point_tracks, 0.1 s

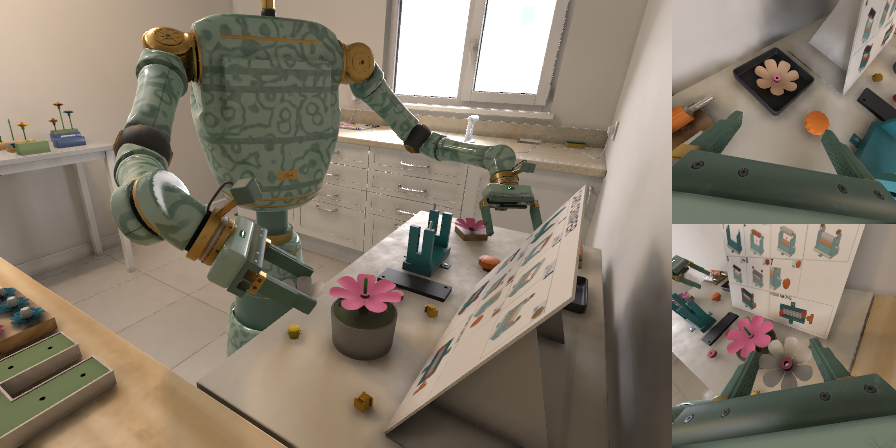R -43 84 506, 81 50 30, 11 38 -92, 70. L 435 18 918, -1 91 -41, -100 -3 -4, 110. Base. Camera 1281, 2 -93 -38
0: (222.3, 242.7, 0.470)
1: (302.0, 268.9, 0.547)
2: (304.0, 304.8, 0.465)
10: (504.6, 187.3, 0.967)
11: (486.9, 229.4, 0.916)
12: (539.1, 231.0, 0.920)
base: (0.000, 0.000, 0.000)

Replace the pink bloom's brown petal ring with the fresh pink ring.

0: (222.2, 242.6, 0.470)
1: (301.9, 269.0, 0.547)
2: (303.8, 304.7, 0.465)
10: (493.8, 182.1, 1.019)
11: (474.5, 220.0, 0.966)
12: (525.4, 222.9, 0.964)
